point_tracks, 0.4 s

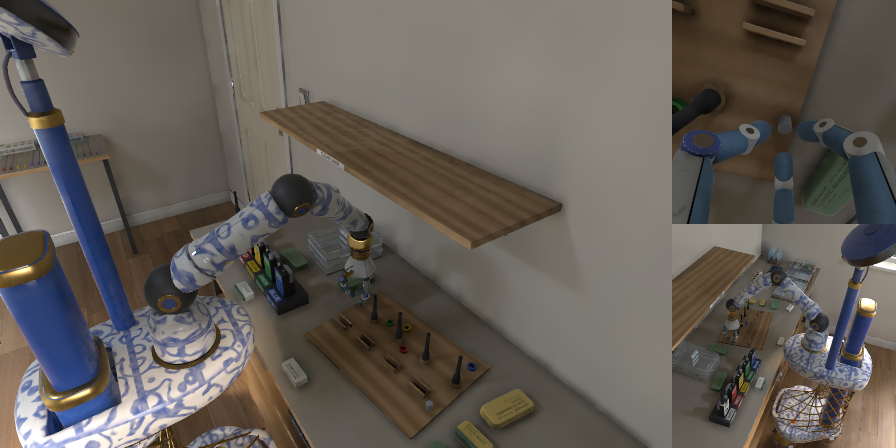R 75 219 1302, 2 86 51, -40 -46 79, 28, tips 0 -22 146, 19 11 147, -19 11 146. Base. Camera 915, -2 -86 -51
0: (359.3, 262.0, 1.240)
1: (362.4, 297.7, 1.283)
2: (355.6, 288.6, 1.321)
3: (0.000, -0.022, 0.146)
4: (0.019, 0.011, 0.147)
5: (-0.019, 0.011, 0.146)
base: (0.000, 0.000, 0.000)

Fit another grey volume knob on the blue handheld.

0: (359.1, 264.1, 1.244)
1: (362.3, 299.6, 1.286)
2: (355.5, 290.4, 1.324)
3: (0.000, -0.023, 0.146)
5: (-0.020, 0.011, 0.147)
